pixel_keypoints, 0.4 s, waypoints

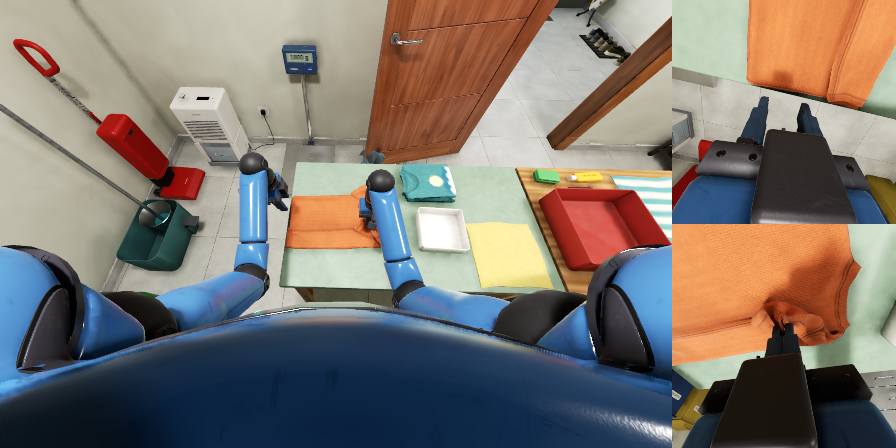R 124 -6 825, 0 49 87, 100 0 0, 4. L -193 -82 840, 17 37 91, 1 93 -37, 43. Base. Head 0 63. Camera 1624, 0 -45 -89

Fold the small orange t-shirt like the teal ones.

R535465550527495537536495537 L433441500 B500500500 E500500
